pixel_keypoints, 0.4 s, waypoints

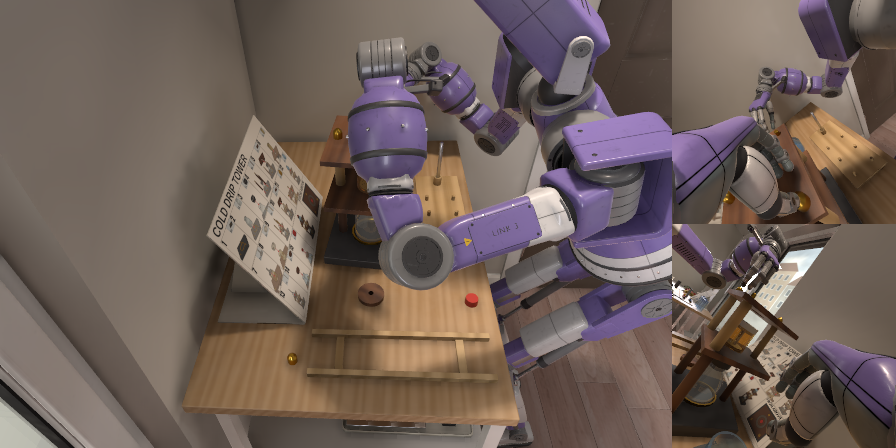R 121 -267 1204, -36 90 24, -57 -1 -82, 34, tips 15 22 125, 23 71 126, 7 71 125, -10 40 66. L 114 -165 894, 5 73 68, -19 68 -71, 26, tips 15 -26 125, 24 -66 126, 6 -67 126, -10 -40 66. Base. Camera 827, -5 -73 -68

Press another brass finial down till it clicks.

R563278500551348503539342497t500500500m500501500r500500500 L560292517556386518559370513t500499500i500499500r500500500 B500500500
